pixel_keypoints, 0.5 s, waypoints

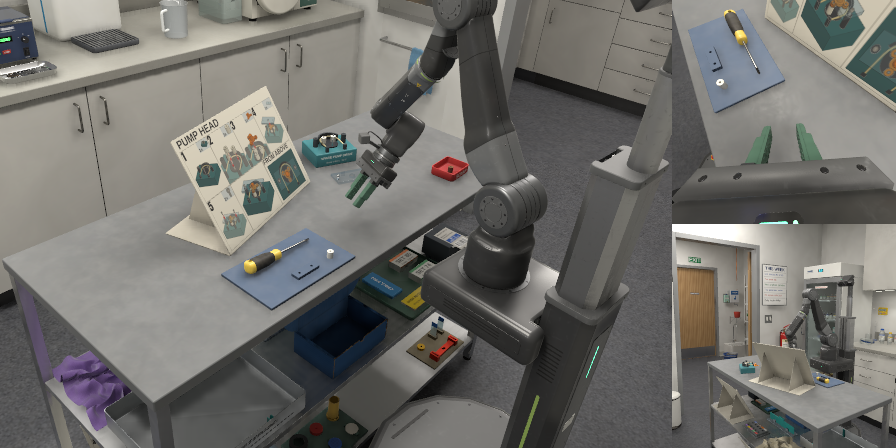R 48 -66 1624, -58 78 21, -43 -52 74, 34. Base. Camera 901, 6 -84 -54

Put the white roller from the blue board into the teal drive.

R516450418503525411486511406 B500500500
